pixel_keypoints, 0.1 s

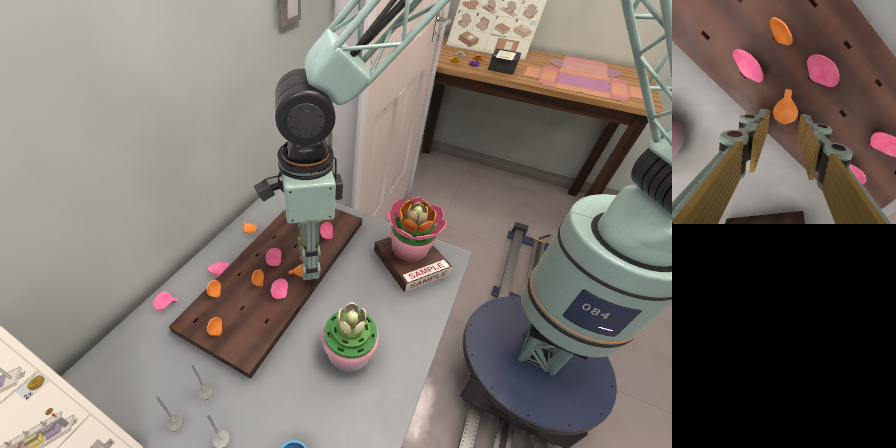R -56 76 770, -3 73 68, -18 -68 71, 39. Camera 636, 3 -73 -68

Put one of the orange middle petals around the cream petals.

R471494508474573507471541507
